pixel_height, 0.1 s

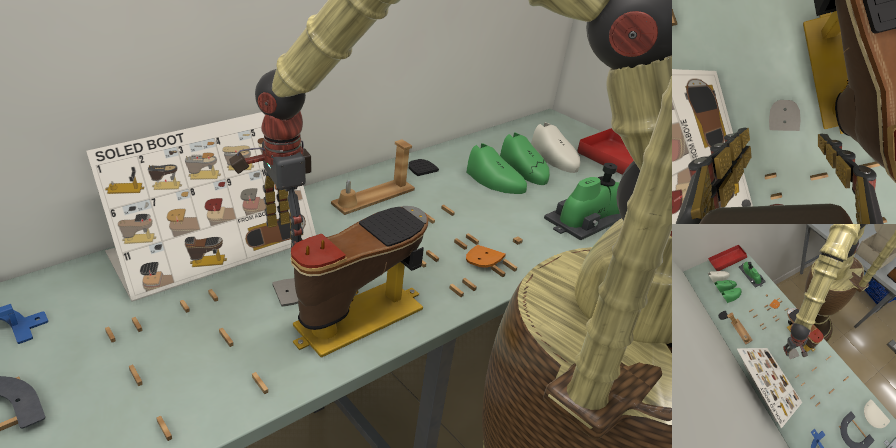R -76 687 981, 2 100 1, 39 0 -92, 93. Base. Camera 835, 1 56 83, 100 -2 0

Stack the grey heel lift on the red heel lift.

R286254095500506502500 B500500500
